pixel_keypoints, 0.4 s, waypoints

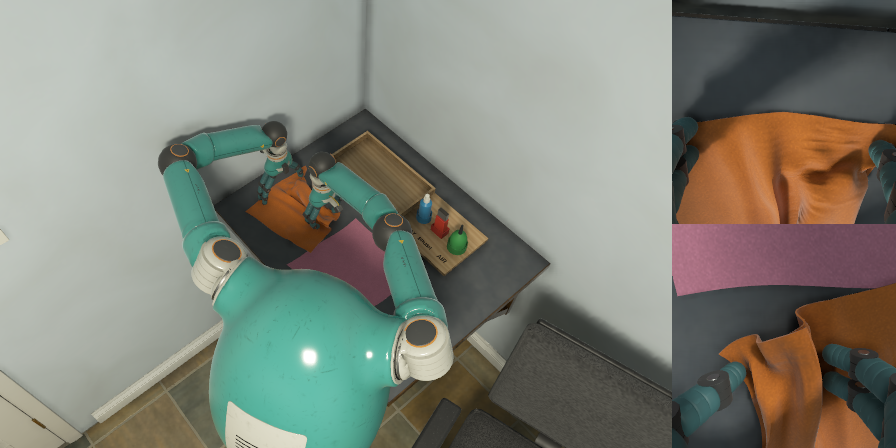R -34 -24 1856, 1 56 83, -77 54 -35, 58, tips 0 -38 146, 12 37 146, -12 37 146. L -166 -117 1921, 1 55 83, 76 -55 35, 126, tips 0 74 145, 12 -72 147, -12 -73 146. Base. Camera 1550, -2 -55 -83

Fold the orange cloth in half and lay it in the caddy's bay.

R486452493498477494475501492t500499500i500500500m500500500 L441405501463424501426462501t500500499i500501501m500500500 B500500500
